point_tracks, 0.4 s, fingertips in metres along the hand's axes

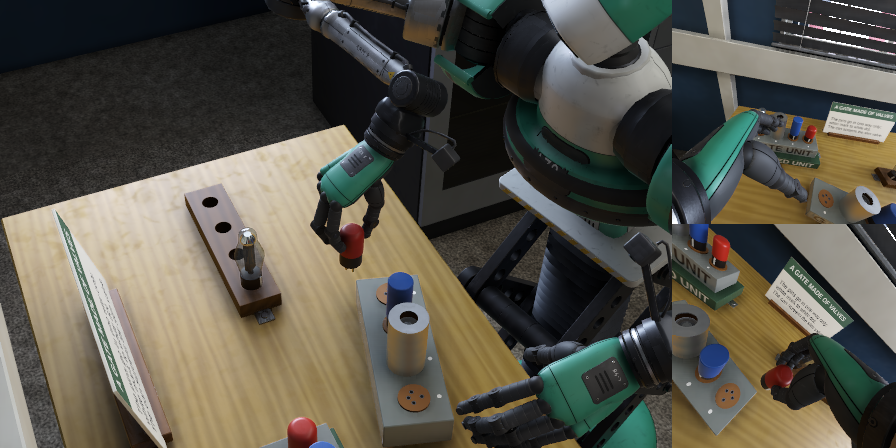R 21 16 1332, 0 73 69, -89 32 -34, 27, tips 15 25 125, 24 67 125, 6 66 125, -10 43 56, -22 42 51. L 176 167 1014, -58 18 80, 68 -43 59, 96, tips 15 12 123, 21 -106 124, 4 -106 125, -13 -107 122, -28 -104 102. Base. Camera 1080, 0 -72 -69
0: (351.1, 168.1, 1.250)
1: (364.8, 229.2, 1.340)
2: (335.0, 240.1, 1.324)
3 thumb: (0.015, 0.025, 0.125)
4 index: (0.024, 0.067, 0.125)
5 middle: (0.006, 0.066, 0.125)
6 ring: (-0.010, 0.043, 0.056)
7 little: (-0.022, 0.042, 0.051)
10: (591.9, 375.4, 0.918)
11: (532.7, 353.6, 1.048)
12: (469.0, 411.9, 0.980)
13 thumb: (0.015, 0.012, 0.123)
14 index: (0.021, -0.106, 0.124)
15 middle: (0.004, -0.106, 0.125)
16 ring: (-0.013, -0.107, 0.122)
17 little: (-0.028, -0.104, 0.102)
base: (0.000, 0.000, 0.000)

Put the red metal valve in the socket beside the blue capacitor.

0: (386.1, 184.7, 1.249)
1: (394.2, 249.3, 1.332)
2: (371.3, 250.9, 1.330)
3 thumb: (0.016, 0.042, 0.120)
4 index: (0.023, 0.058, 0.123)
5 middle: (0.006, 0.058, 0.122)
7 little: (-0.021, 0.042, 0.051)
